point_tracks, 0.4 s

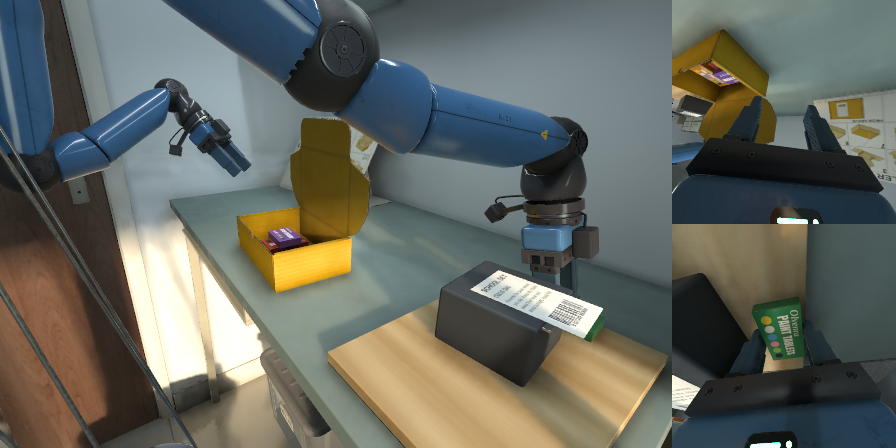R 315 116 461, 14 98 15, 78 -21 59, 54. L -240 -141 809, 66 72 20, 9 -34 94, 60. Base. Camera 298, 1 -94 -34
0: (552.6, 222.0, 0.443)
1: (546.0, 314.2, 0.439)
2: (565.5, 295.7, 0.483)
10: (203.1, 128.8, 0.785)
11: (244.4, 163.7, 0.847)
12: (232.7, 169.2, 0.772)
base: (0.000, 0.000, 0.000)

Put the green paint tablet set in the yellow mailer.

0: (552.8, 212.6, 0.441)
1: (548.3, 303.2, 0.442)
2: (563.8, 289.1, 0.477)
10: (203.0, 128.8, 0.785)
11: (244.3, 163.7, 0.847)
12: (232.7, 169.2, 0.772)
